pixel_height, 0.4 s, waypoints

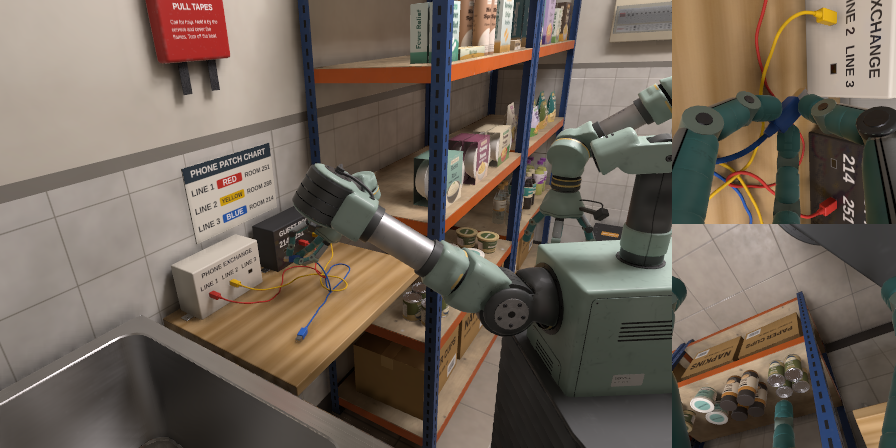R 498 485 933, 0 100 0, -100 0 1, 142, tips 0 -82 147, 71 41 147, -71 41 147. L -126 490 974, -71 71 -1, -71 -71 0, 15, tips 0 21 147, 14 -3 144, -12 -3 143. Base. Camera 600, -2 39 92, 100 6 0

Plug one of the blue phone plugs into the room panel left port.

R555247115500500500500 L300248088501560499485t500500500i487500494m513501494 B500500500
